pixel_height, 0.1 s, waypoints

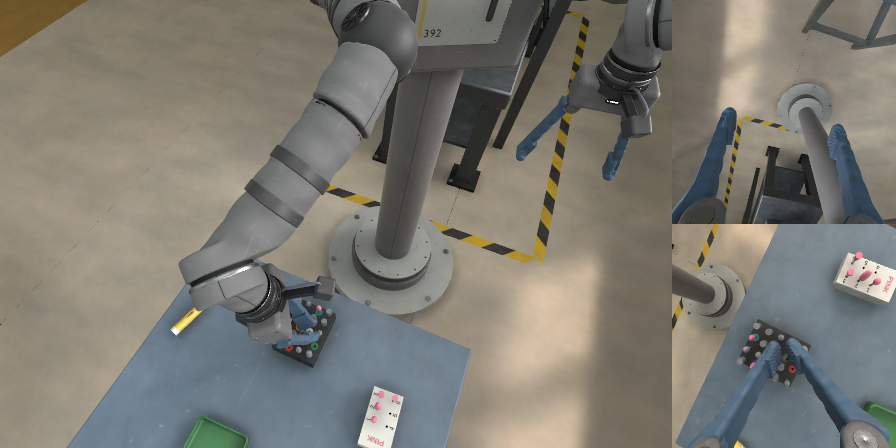R -47 658 233, 34 94 6, 20 0 -98, 8. L 384 504 471, 0 100 0, -95 0 31, 124. Camera 734, 0 83 56, 100 0 0

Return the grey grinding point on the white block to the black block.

R306330072500500500498 L564159230
